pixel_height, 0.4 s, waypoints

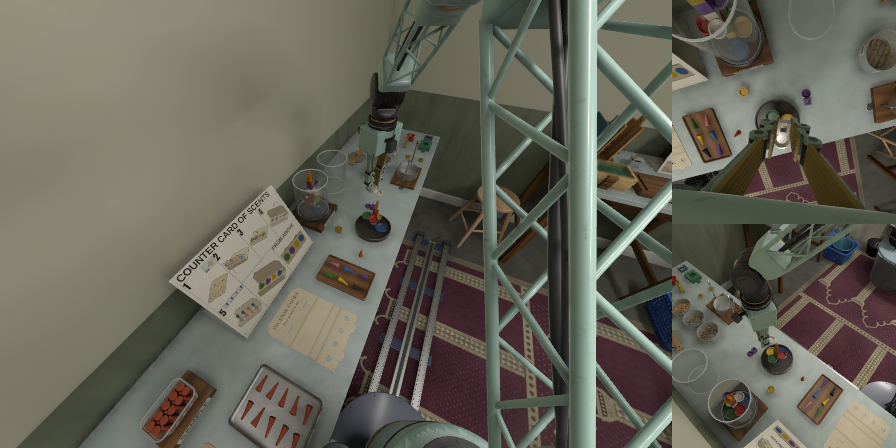R 145 567 696, 0 100 -1, 76 0 65, 22. Base. Camera 781, 0 76 66, 100 0 0

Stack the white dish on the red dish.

R376187223500457500490 B500500500
